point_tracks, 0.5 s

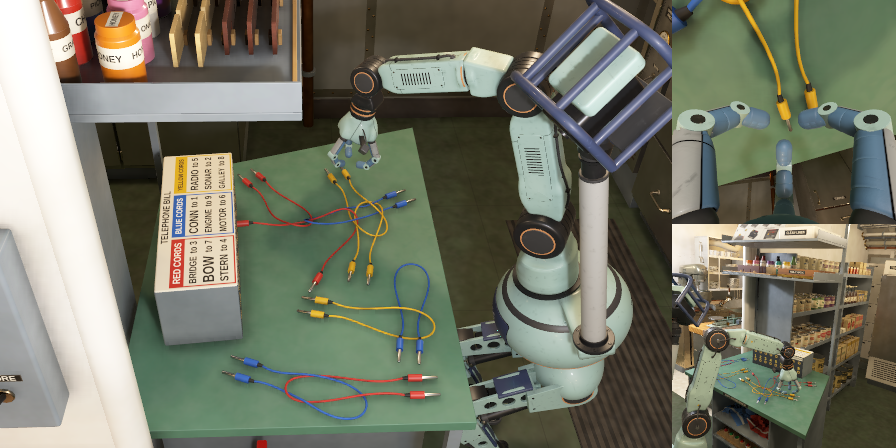R 33 -148 1809, -18 71 68, -90 -40 17, 32, tips 0 -24 132, 21 12 133, -21 12 132. Base. Camera 1112, 2 -76 -65
0: (358.3, 122.7, 1.728)
1: (358.0, 166.2, 1.805)
2: (338.7, 158.1, 1.814)
3: (0.000, -0.024, 0.132)
4: (0.021, 0.012, 0.133)
5: (-0.021, 0.012, 0.132)
base: (0.000, 0.000, 0.000)

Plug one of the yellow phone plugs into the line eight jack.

0: (357.8, 137.7, 1.756)
1: (358.0, 180.1, 1.833)
2: (338.4, 171.9, 1.842)
3: (0.000, -0.025, 0.132)
4: (0.021, 0.013, 0.133)
5: (-0.021, 0.013, 0.132)
